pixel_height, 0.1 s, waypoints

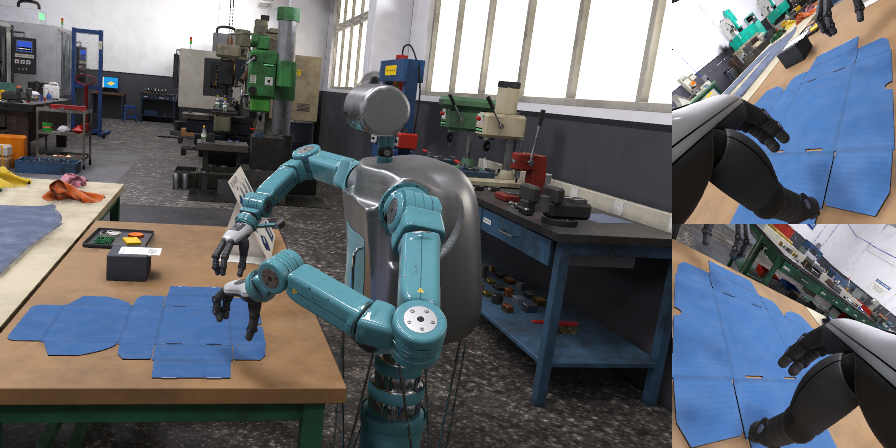R -238 496 1669, -3 96 -27, -50 -25 -83, 66, tips 15 7 125, 21 87 126, 4 88 125. L -166 497 1287, -12 96 25, 76 25 -60, 66, tips 15 -7 125, 21 -87 125, 4 -87 125. Base. Camera 577, 2 20 98, 100 -9 0

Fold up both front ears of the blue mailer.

R229281051500500500501t500500500m500500500 L235337050500500500499t500500500i500500500m500500500 B500500500
